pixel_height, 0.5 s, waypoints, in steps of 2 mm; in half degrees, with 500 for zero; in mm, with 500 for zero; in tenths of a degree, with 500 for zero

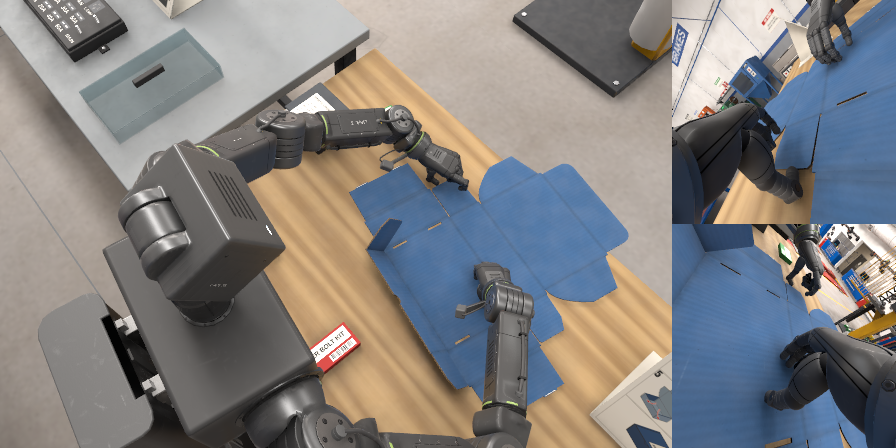R 250 1220 439, 1 100 0, 2 0 100, 44, tips 12 10 104, 17 69 105, 3 65 105, -10 68 102, -23 70 92. L 207 1223 685, 32 93 -18, -81 37 46, 32, tips 12 -8 91, 13 -69 91, 5 -37 62, -8 -34 56, -18 -33 50. Base. Camera 2034, -4 90 44, 100 4 0

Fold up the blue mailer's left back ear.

R478292400501500500501t501502501i500502500m500502501r500500500 L459184430496500494497t502496499i500500500m500500500l500500500 B500500500
